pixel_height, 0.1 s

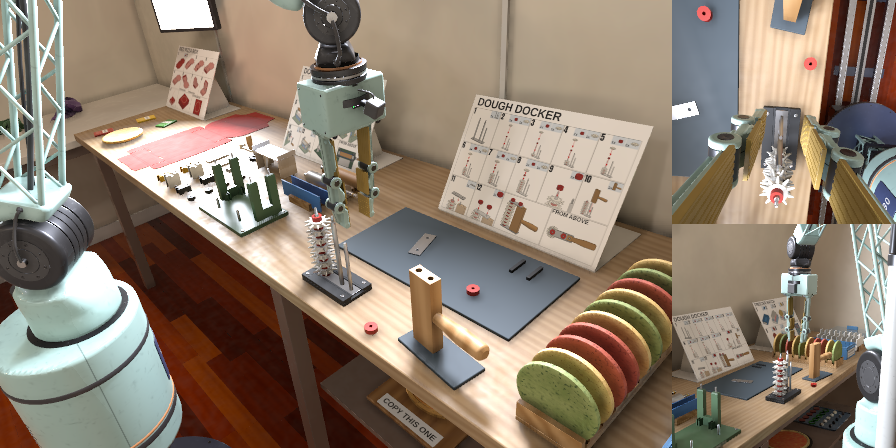R -25 447 828, -1 100 2, -81 0 -58, 42. Camera 672, -6 50 87, 99 13 0

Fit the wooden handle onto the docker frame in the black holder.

R374219219497503498500
